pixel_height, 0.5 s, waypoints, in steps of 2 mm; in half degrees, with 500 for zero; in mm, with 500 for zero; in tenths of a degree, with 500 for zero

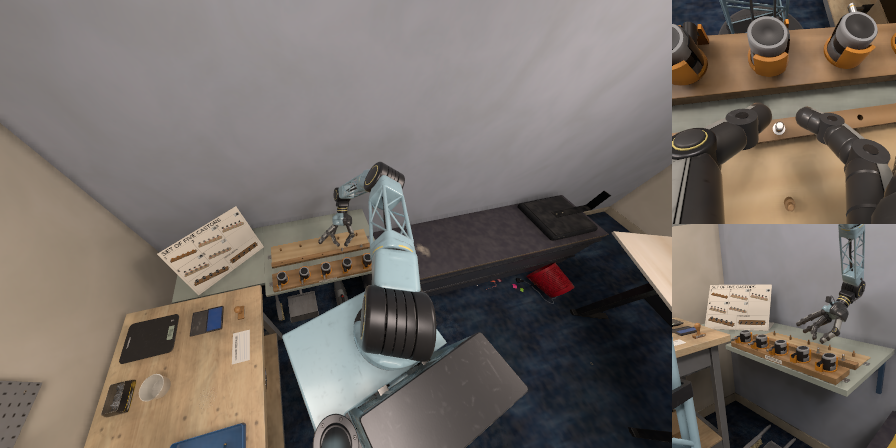R 35 1096 701, 0 70 -71, -100 -4 -4, 23, tips 0 -24 176, 30 125 157, 0 22 178, -30 124 157. Base. Camera 2050, 0 79 61, 100 0 0

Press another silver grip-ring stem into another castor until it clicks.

R341245457500500500496t500503500i500500500m500498500r500500500 B500500500
